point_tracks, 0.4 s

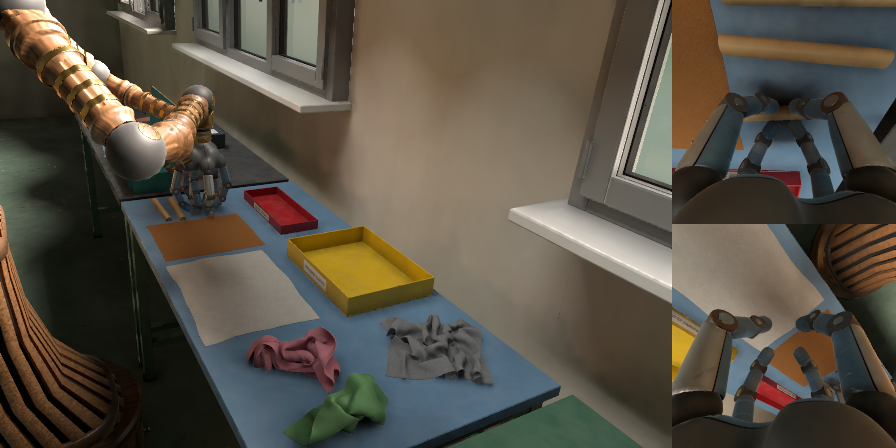R -368 -55 1540, -6 91 40, -50 -38 78, 54, tips 0 -37 179, 36 0 179, 0 36 179, -36 0 179. L -493 -78 2054, -6 91 40, -97 -15 19, 27, tips 0 24 177, 24 0 177, -1 -23 177, -23 0 177. Base. Camera 808, 6 -91 -40
0: (199.6, 161.2, 1.492)
1: (205.3, 207.8, 1.511)
2: (197.0, 198.5, 1.569)
3: (0.000, -0.037, 0.179)
4: (0.036, 0.000, 0.179)
5: (0.000, 0.036, 0.179)
6: (-0.036, 0.000, 0.179)
10: (199.3, 170.6, 2.006)
11: (194.6, 200.9, 2.059)
12: (206.5, 202.7, 2.050)
13: (0.000, 0.024, 0.177)
14: (0.024, 0.000, 0.177)
15: (-0.001, -0.023, 0.177)
16: (-0.023, 0.000, 0.177)
base: (0.000, 0.000, 0.000)

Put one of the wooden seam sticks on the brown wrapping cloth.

0: (199.3, 161.1, 1.492)
1: (205.1, 207.7, 1.511)
2: (196.8, 198.4, 1.568)
4: (0.037, 0.000, 0.179)
5: (0.000, 0.037, 0.179)
6: (-0.037, 0.000, 0.179)
10: (199.8, 168.1, 1.975)
11: (196.0, 199.0, 2.027)
12: (206.2, 200.5, 2.019)
13: (0.000, 0.021, 0.176)
14: (0.019, 0.000, 0.175)
15: (0.000, -0.018, 0.175)
16: (-0.018, 0.000, 0.175)
